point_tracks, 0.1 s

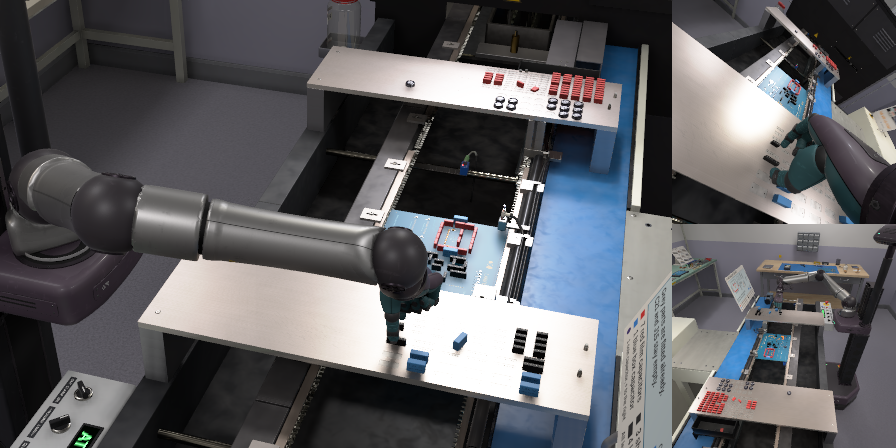R 90 144 1401, -1 81 59, 28 -56 78, 21, tips 15 22 124, 15 72 126, 6 44 74, -10 40 66, -22 39 59. Base. Camera 1196, 1 -82 -57
0: (401.2, 256.8, 1.331)
1: (393.8, 331.1, 1.385)
2: (400.4, 312.8, 1.417)
3: (0.015, 0.022, 0.124)
4: (0.015, 0.072, 0.126)
5: (0.006, 0.044, 0.074)
6: (-0.010, 0.040, 0.066)
7: (-0.022, 0.039, 0.059)
base: (0.000, 0.000, 0.000)

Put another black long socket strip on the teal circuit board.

0: (401.2, 256.8, 1.331)
1: (394.7, 328.4, 1.390)
2: (399.4, 315.3, 1.413)
3: (0.015, 0.034, 0.124)
4: (0.016, 0.059, 0.126)
5: (0.007, 0.044, 0.074)
6: (-0.010, 0.040, 0.065)
7: (-0.021, 0.039, 0.059)
